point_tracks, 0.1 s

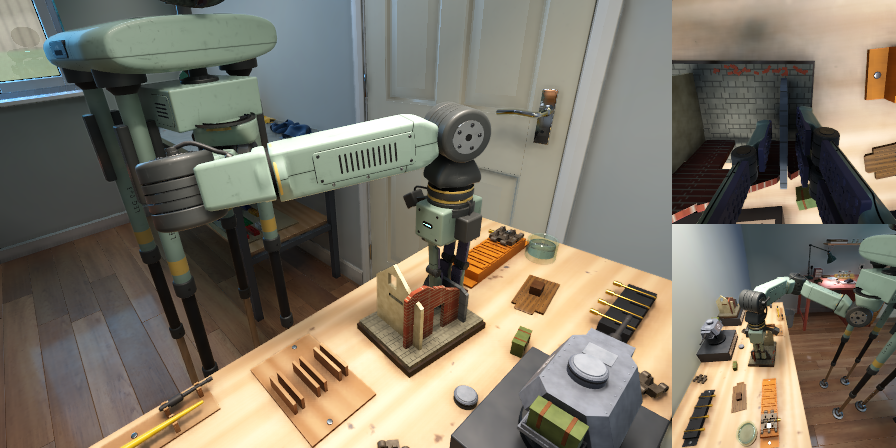R 174 95 604, 7 88 46, 84 -30 46, 22. Camera 444, -7 -88 -46
0: (447.2, 215.5, 0.549)
1: (432.9, 286.6, 0.594)
2: (451.1, 276.9, 0.614)

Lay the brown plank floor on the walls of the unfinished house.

0: (447.9, 207.2, 0.542)
1: (430.1, 281.4, 0.585)
2: (454.7, 268.6, 0.610)
